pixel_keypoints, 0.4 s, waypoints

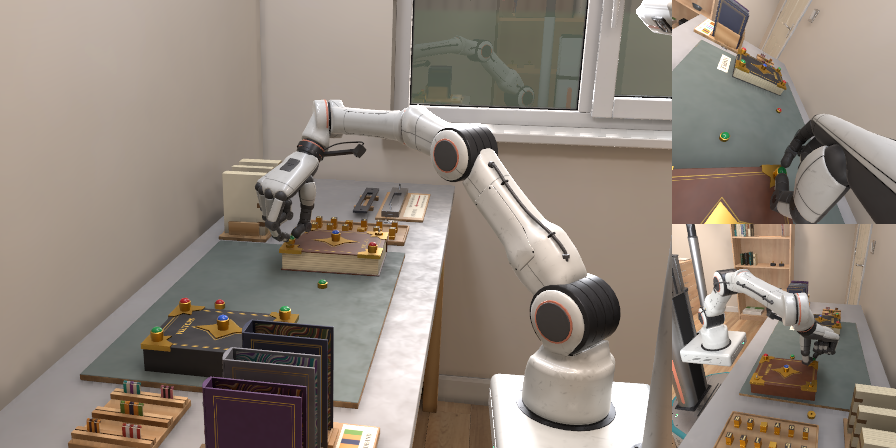R -105 36 1712, -5 96 26, -68 17 -72, 4, tips 24 47 155, 26 81 157, 10 64 89, -15 61 79, -32 59 72. Base. Camera 1423, 1 -95 -30

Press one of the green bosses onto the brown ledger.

R455448501455525500450528503t504527485i505474483m500500500r500500501l500500500 B500500500
